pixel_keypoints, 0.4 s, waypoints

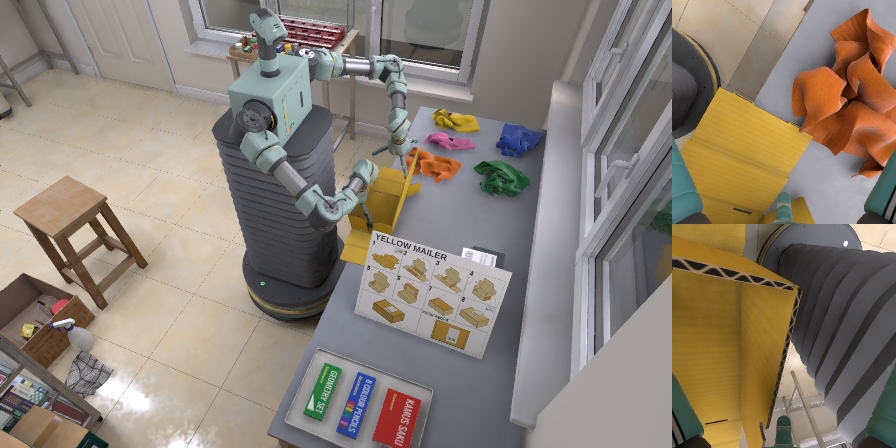R 51 -56 1741, -22 56 80, -73 -64 24, 142, tips 0 -109 127, 96 55 129, -95 55 129. L 274 -281 1890, 14 41 90, 71 -67 20, 142, tips 0 109 127, 96 -55 129, -96 -56 128. Base. Camera 2036, -3 -67 -75

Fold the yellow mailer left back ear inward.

R521456504526501509496461500t500501502i499499500m499500499 L581385500591399502567430488t500500500i499501500m501501501 B500500500
